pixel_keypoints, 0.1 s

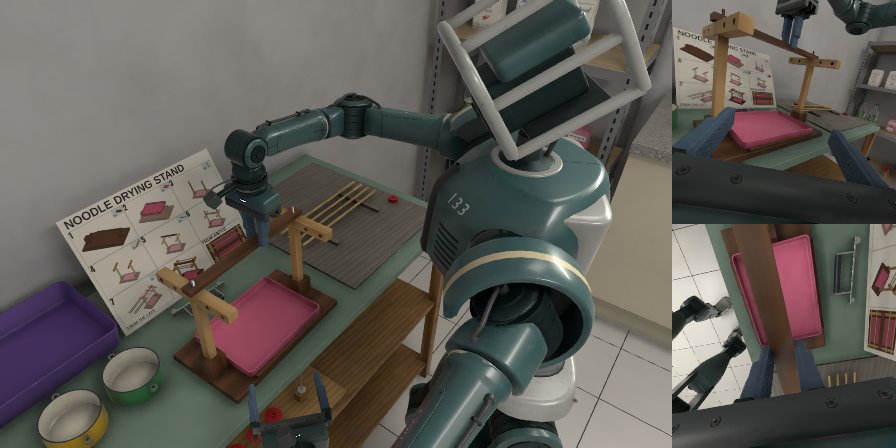R -164 28 1079, 1 80 60, -81 -35 48, 25. L -93 298 949, -23 -68 70, 97 -12 20, 110. Base. Camera 932, -1 -80 -60

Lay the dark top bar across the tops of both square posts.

R415447500432526496410510504 L460836500483730500413750500 B500500500
